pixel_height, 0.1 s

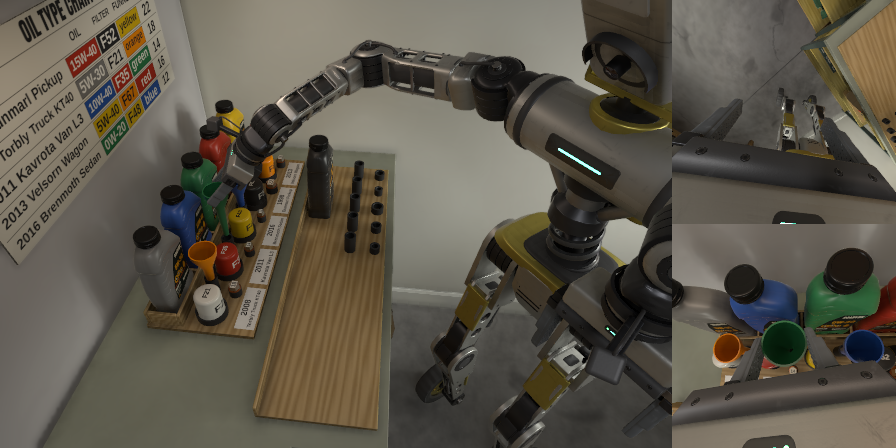R -259 607 734, -64 77 -5, -6 1 100, 56. L 277 458 232, 0 100 0, -50 0 86, 110. Base. Camera 812, 0 69 72, 100 0 0

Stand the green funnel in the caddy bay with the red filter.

R216194194500500500496 L585376354 B500500500
